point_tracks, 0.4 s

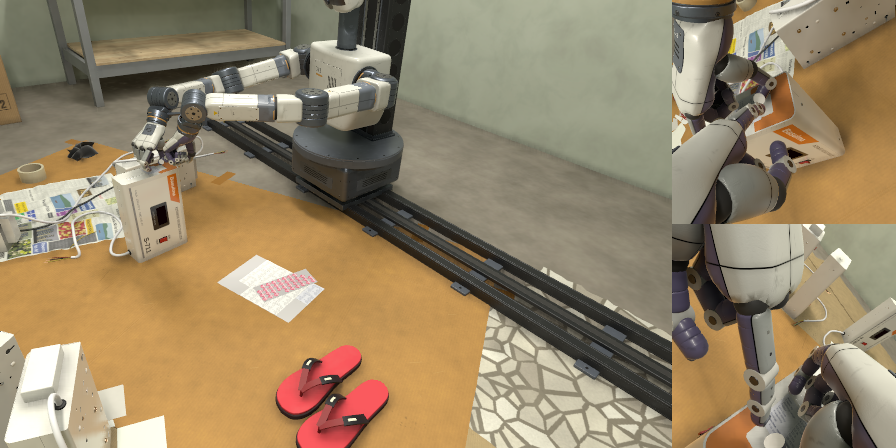R -564 -171 1401, -9 87 49, -23 46 -86, 28, tips 16 17 107, 16 76 108, 6 44 74, -10 40 66, -22 39 59. L -444 -164 1360, 13 88 46, 90 9 -43, 0, tips 33 -78 95, 27 -144 97, 5 -40 64, -10 -38 59, -22 -38 55. Base. Camera 962, 7 -83 -55
0: (149.6, 130.8, 1.342)
1: (158.4, 165.4, 1.421)
2: (149.6, 170.8, 1.380)
3: (0.016, 0.017, 0.107)
4: (0.016, 0.076, 0.108)
5: (0.006, 0.044, 0.074)
6: (-0.010, 0.040, 0.066)
7: (-0.022, 0.039, 0.059)
10: (176.8, 130.3, 1.304)
11: (191.0, 168.9, 1.355)
12: (186.0, 168.6, 1.364)
13: (0.033, -0.078, 0.095)
14: (0.027, -0.144, 0.097)
15: (0.005, -0.040, 0.064)
16: (-0.010, -0.038, 0.059)
17: (-0.022, -0.038, 0.055)
base: (0.000, 0.000, 0.000)

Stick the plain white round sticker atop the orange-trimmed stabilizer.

0: (150.0, 133.0, 1.346)
1: (158.7, 167.3, 1.425)
2: (149.9, 172.8, 1.384)
7: (-0.021, 0.039, 0.059)
10: (177.1, 131.3, 1.306)
11: (191.4, 169.8, 1.357)
12: (186.3, 169.5, 1.366)
13: (0.033, -0.078, 0.094)
14: (0.027, -0.143, 0.097)
15: (0.005, -0.039, 0.065)
